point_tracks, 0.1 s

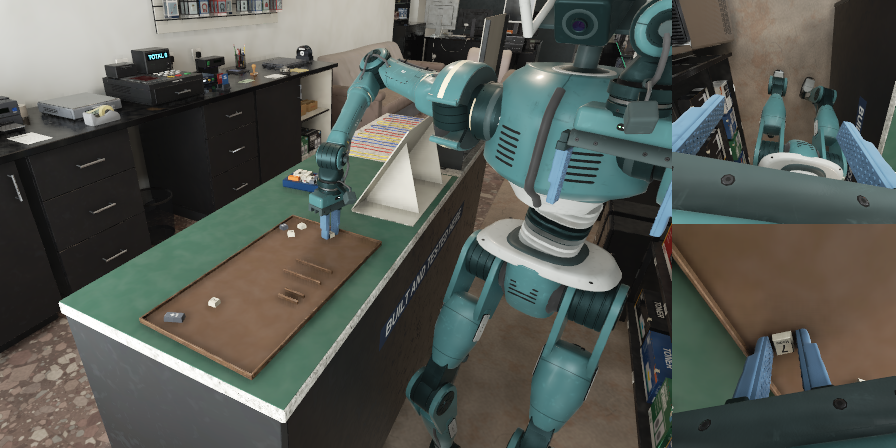R -15 21 1161, -2 88 48, -69 33 -64, 24. L 334 -20 552, -2 88 48, -72 -35 61, 110. Base. Camera 1440, 2 -88 -48
0: (329.9, 189.1, 1.104)
1: (334.9, 228.0, 1.176)
2: (323.1, 233.7, 1.147)
10: (635.5, 111.1, 0.495)
11: (549.8, 191.4, 0.592)
12: (663.1, 225.2, 0.513)
base: (0.000, 0.000, 0.000)

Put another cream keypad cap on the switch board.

0: (329.7, 189.8, 1.105)
1: (334.8, 228.6, 1.177)
2: (323.0, 234.4, 1.149)
10: (635.5, 111.1, 0.495)
11: (549.9, 191.4, 0.592)
12: (663.1, 225.2, 0.513)
